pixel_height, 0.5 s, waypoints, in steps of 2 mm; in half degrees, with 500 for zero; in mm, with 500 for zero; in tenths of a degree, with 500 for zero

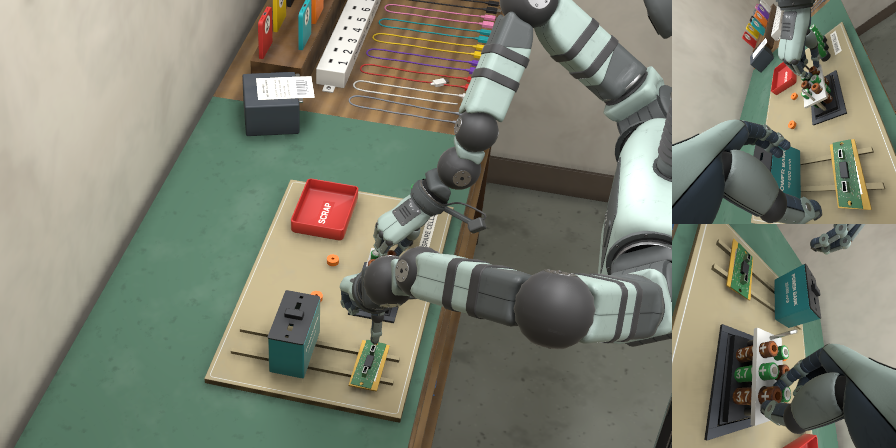R 120 1301 1393, -14 96 23, -85 0 -52, 5, tips 13 27 104, 13 52 105, 5 37 59, -8 34 53. L 70 1238 1177, 0 100 0, 37 0 -93, 60, tips 12 -3 105, 20 -75 105, 5 -76 105, -9 -34 55. Base. Camera 2236, 1 66 75, 100 -2 0

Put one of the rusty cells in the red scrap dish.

R392221504500500500495t501515495i502488496m500500495r500500497 L365319499500500500501t500500500i500500500m500500500r500500500 B500500500
